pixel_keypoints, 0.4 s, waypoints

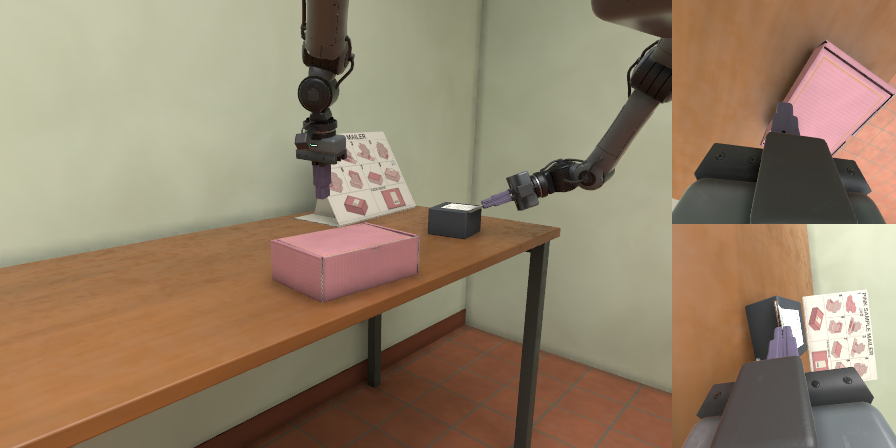R 406 -55 1320, -93 34 15, -33 -94 3, 0. L -28 -68 1044, 3 91 41, 85 19 -49, 0. Base. Camera 326, 0 -98 -22

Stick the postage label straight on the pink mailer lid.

R722395453677424454675418453 L484368499490452499482450499 B500500500
